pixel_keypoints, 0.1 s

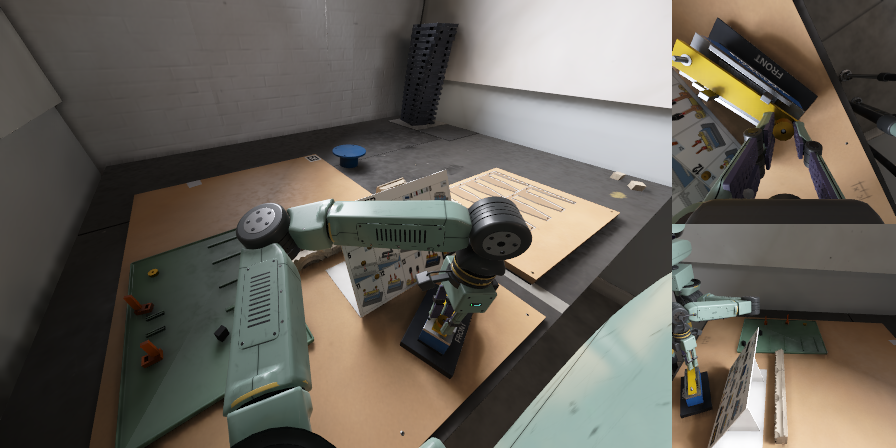R 226 198 476, 0 79 62, -2 62 -79, 24. Base. Camera 576, 0 -79 -62

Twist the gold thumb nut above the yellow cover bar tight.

R628587498602620512613661488 B500500500
